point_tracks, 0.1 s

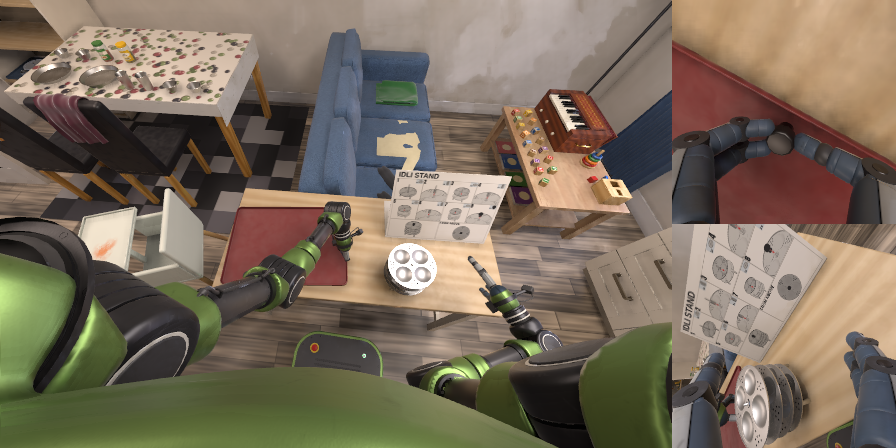R 472 170 816, -8 -43 90, 55 73 40, 126, tips 0 -75 146, 12 74 147, -12 74 147. L 20 101 1037, -5 36 93, 37 88 -31, 18, tips 0 17 127, 12 -17 131, -12 -19 131. Base. Camera 971, 0 -49 -87
0: (503.6, 300.7, 0.708)
1: (471.2, 259.7, 0.786)
2: (485.1, 288.6, 0.845)
3: (0.000, -0.075, 0.146)
4: (0.012, 0.074, 0.147)
5: (-0.012, 0.074, 0.147)
10: (342.0, 238.5, 0.925)
11: (341.4, 251.2, 1.031)
12: (338.0, 243.0, 1.043)
13: (0.000, 0.017, 0.127)
14: (0.012, -0.017, 0.131)
15: (-0.012, -0.019, 0.131)
base: (0.000, 0.000, 0.000)

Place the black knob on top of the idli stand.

0: (503.8, 300.7, 0.707)
1: (471.3, 259.6, 0.785)
2: (485.2, 288.5, 0.844)
10: (341.9, 238.4, 0.924)
11: (340.7, 249.5, 1.032)
12: (338.6, 244.5, 1.039)
13: (0.000, 0.006, 0.122)
14: (0.012, -0.007, 0.126)
15: (-0.012, -0.008, 0.126)
